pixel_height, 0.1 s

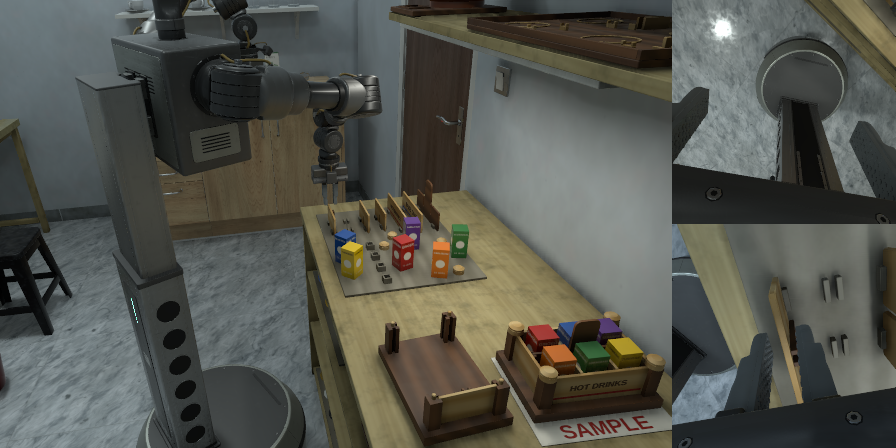R -35 672 1481, 0 100 0, 98 0 19, 20. L -271 350 1548, 0 100 0, 61 0 -79, 110. Base. Camera 770, -1 46 89, 100 2 0

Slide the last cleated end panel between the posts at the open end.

R329205080 L251098421 B500500500
